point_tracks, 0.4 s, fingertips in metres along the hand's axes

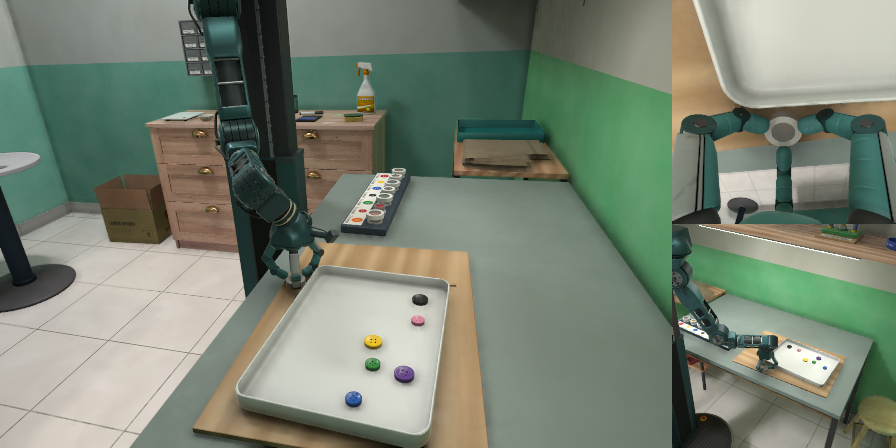R -88 124 940, 4 91 41, -78 28 -56, 36, tips 0 -27 136, 22 13 136, -23 13 136. Base. Camera 509, -4 -91 -41
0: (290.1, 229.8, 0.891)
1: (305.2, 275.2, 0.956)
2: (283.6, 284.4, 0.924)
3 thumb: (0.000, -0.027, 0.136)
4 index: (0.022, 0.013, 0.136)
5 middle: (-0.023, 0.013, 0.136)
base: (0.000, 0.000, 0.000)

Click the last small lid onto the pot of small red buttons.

0: (289.7, 225.6, 0.888)
1: (302.0, 272.6, 0.948)
2: (286.2, 279.3, 0.925)
3 thumb: (0.000, -0.021, 0.133)
4 index: (0.013, 0.008, 0.132)
5 middle: (-0.014, 0.008, 0.131)
